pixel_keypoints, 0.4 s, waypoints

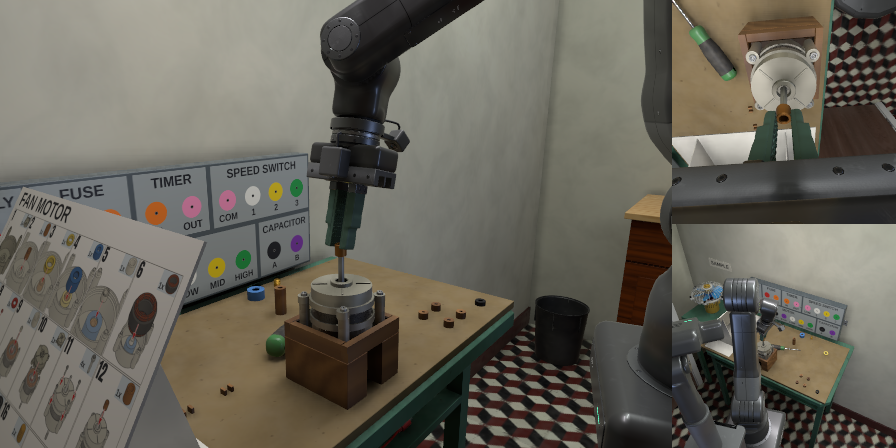R 6 19 613, -15 99 7, 76 16 -63, 14. Base. Camera 381, -1 -97 -24

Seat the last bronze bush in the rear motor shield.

R516416510498548503509553517 B500500500
